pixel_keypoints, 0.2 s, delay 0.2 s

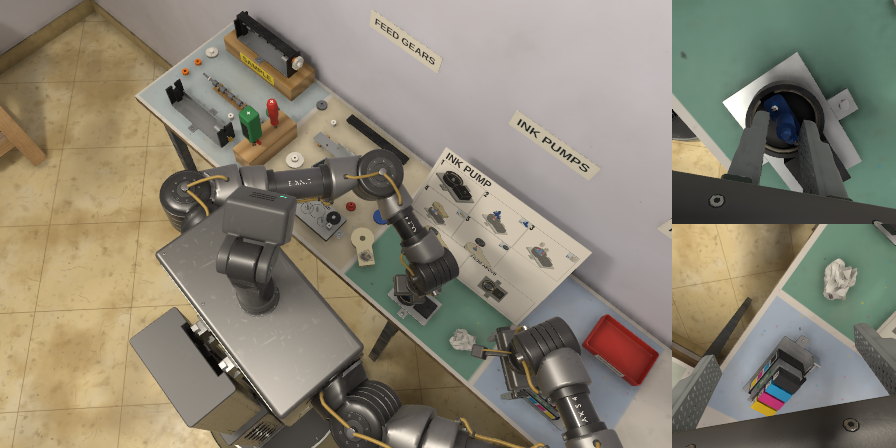R 353 307 1133, -4 39 92, -12 -91 39, 110. L 197 177 1392, -3 28 96, 100 -2 4, 26. Base. Camera 1385, 3 -39 -92

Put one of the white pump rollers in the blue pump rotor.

L580566464584579467560579467 B500500500
